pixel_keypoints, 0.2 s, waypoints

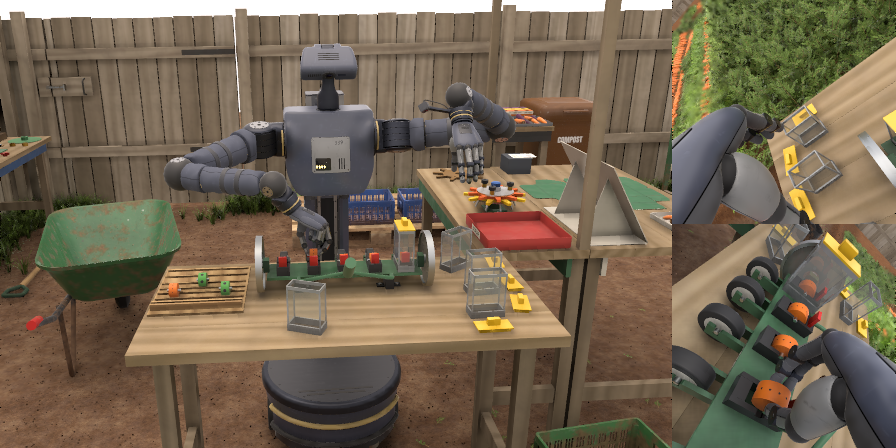R -61 72 1751, 1 94 33, 100 -3 4, 17, tips 16 29 124, 24 61 125, 7 61 125, -10 43 56, -22 42 51. L 338 -139 1717, 2 94 33, -7 -33 94, 96, tips 15 12 123, 21 -106 124, 4 -106 125, -13 -107 122, -28 -104 102. Base. Camera 750, -1 -94 -33

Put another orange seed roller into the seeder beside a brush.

R476479501474540501481540501t502517495i499492497m499492497r500501500l501499501 L624358500 B500500500
